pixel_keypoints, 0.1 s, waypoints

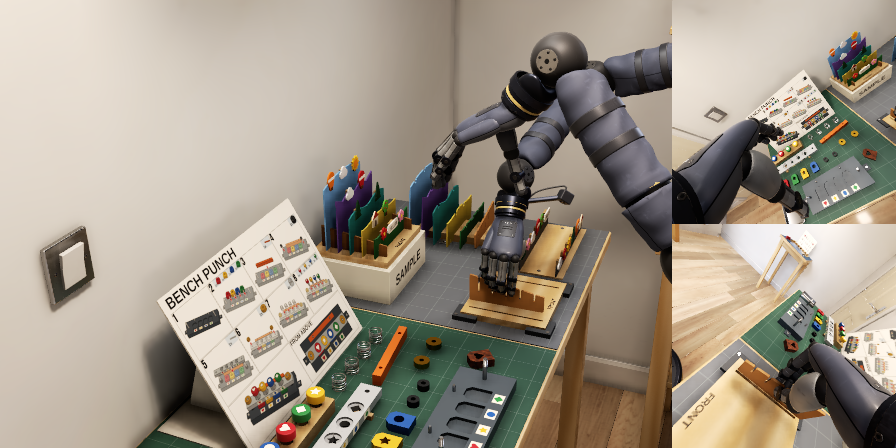R 342 125 1699, 2 92 39, -33 37 -87, 0, tips 15 39 124, 21 54 126, 4 53 125, -13 52 122, -28 51 110. L 215 -63 1274, 4 90 43, 89 16 -42, 96, tips 15 12 123, 21 -106 124, 4 -106 125, -13 -107 122, -28 -104 102. Base. Camera 929, -4 -90 -43

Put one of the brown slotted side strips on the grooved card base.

R675515504673594503670602500t501511496i499492497m500498499r500499500l499499500 L646319500 B500500500
